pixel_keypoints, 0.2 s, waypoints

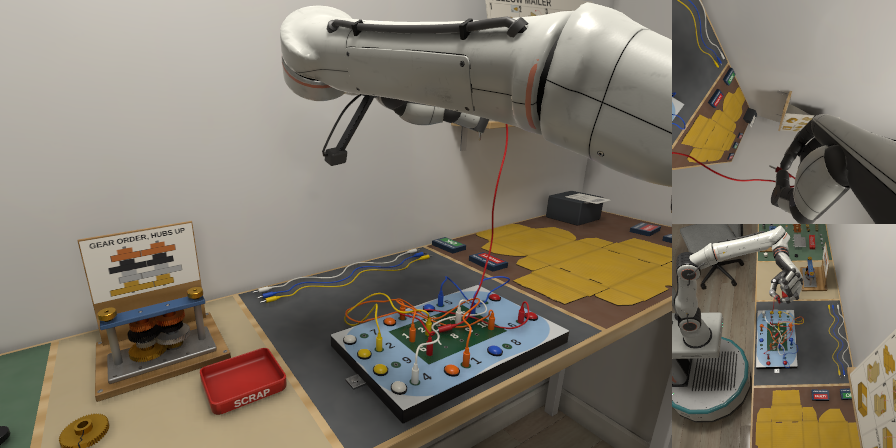R 226 -154 616, 95 30 8, 5 -41 91, 0, tips 25 53 155, 26 77 157, 10 64 89, -15 61 80, -31 59 73. Base. Camera 419, -3 -95 -31

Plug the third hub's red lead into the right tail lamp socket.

R574309497651347492646343499t500503498i500498499m500499504r500499502l501499502 B501500500
